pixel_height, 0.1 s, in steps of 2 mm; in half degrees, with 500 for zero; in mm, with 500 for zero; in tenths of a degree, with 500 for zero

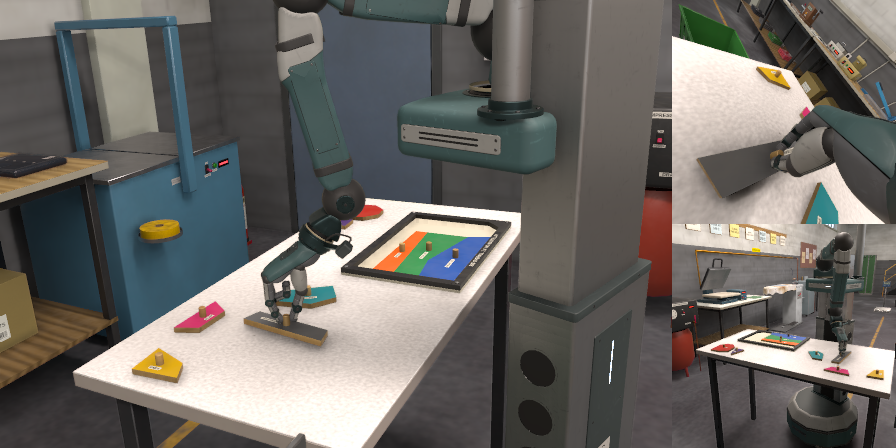R -116 535 1089, 0 100 -1, -100 0 -7, 1, tips 14 37 125, 16 60 126, 6 45 63. Base. Camera 1369, -2 32 95, 100 5 0

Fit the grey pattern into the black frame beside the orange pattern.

R287315417485521501499t504511496i501490497m500500500 B500500500
